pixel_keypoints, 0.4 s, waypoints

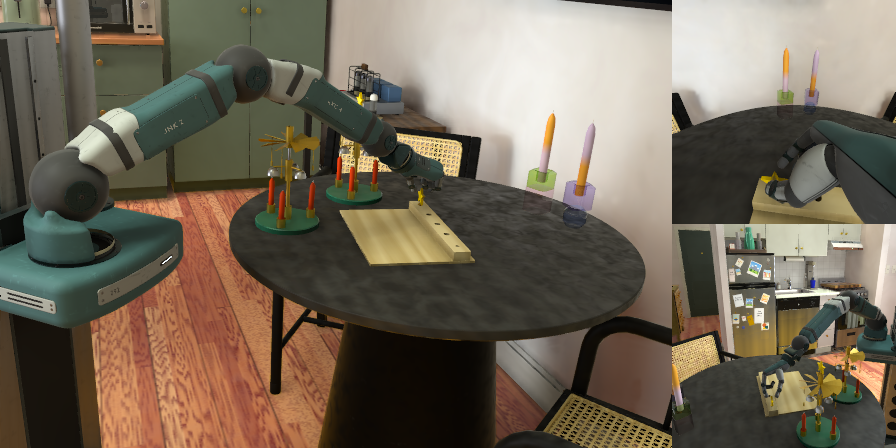R 204 -84 1572, 0 49 87, 100 4 -2, 12, tips 15 28 125, 15 66 126, 6 44 74. Base. Camera 1296, 5 -93 -36

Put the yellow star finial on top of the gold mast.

R590414508578456507589457507t500500500i500500500m500500500 B500500500
